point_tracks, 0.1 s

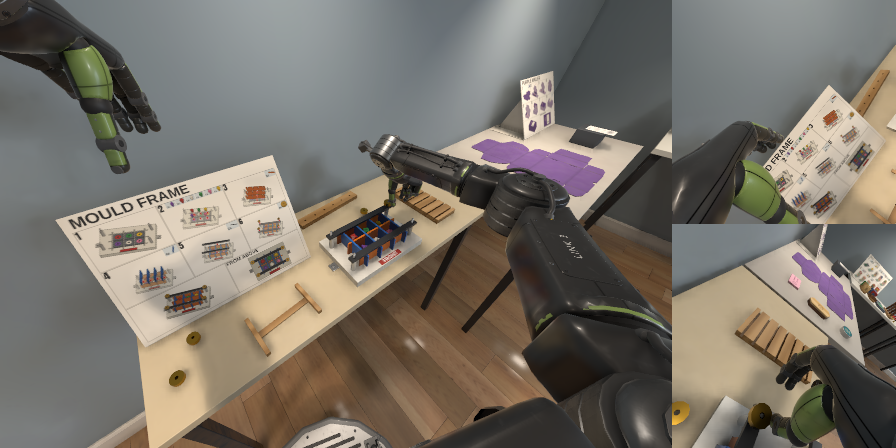R 197 -78 750, 0 74 67, 81 -40 44, 35, tips 10 23 124, 24 73 125, 6 73 125, -9 40 66, -21 39 60. L -244 -103 287, 0 74 68, 29 65 -70, 96, tips 15 12 123, 21 -106 124, 4 -106 125, -13 -107 122, -28 -104 102. Base. Camera 544, 0 -74 -68
0: (404.4, 164.4, 0.669)
1: (390.9, 201.7, 0.738)
2: (402.9, 195.6, 0.762)
3: (0.010, 0.023, 0.124)
4: (0.024, 0.073, 0.125)
5: (0.006, 0.073, 0.125)
6: (-0.009, 0.040, 0.066)
7: (-0.021, 0.039, 0.060)
10: (55.1, 4.3, 0.206)
11: (117.3, 160.6, 0.246)
12: (147.1, 122.3, 0.328)
13: (0.015, 0.012, 0.123)
14: (0.021, -0.106, 0.124)
15: (0.004, -0.106, 0.125)
16: (-0.013, -0.107, 0.122)
17: (-0.028, -0.104, 0.102)
base: (0.000, 0.000, 0.000)

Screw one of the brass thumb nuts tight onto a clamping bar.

0: (399.4, 164.5, 0.670)
1: (385.7, 202.2, 0.737)
2: (399.3, 195.3, 0.764)
3: (0.009, 0.016, 0.124)
5: (0.006, 0.074, 0.125)
6: (-0.010, 0.039, 0.066)
10: (55.7, 5.9, 0.208)
11: (117.3, 160.8, 0.248)
12: (147.0, 122.8, 0.329)
base: (0.000, 0.000, 0.001)
